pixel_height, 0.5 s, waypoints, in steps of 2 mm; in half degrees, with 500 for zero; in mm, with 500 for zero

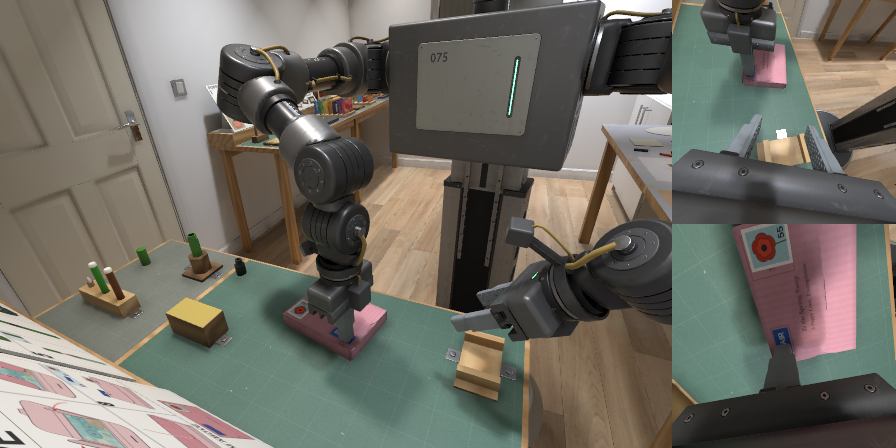R -18 425 419, 0 100 1, 61 0 79, 0. L 168 339 361, -49 67 55, 75 0 67, 60. Camera 1265, -4 46 89, 100 8 0

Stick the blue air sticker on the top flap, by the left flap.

R336329417 L474308463500499501500
